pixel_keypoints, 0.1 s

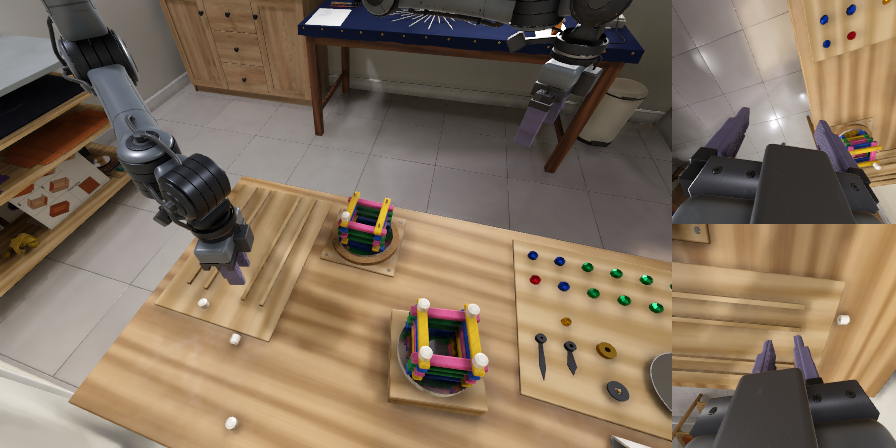R -180 85 573, 3 65 76, -3 76 -65, 28. L 375 -182 580, 3 65 76, -71 55 -44, 94. Base. Camera 556, -3 -65 -76

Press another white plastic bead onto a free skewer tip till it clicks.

R348532491379573492370608491 L732254500 B500500500
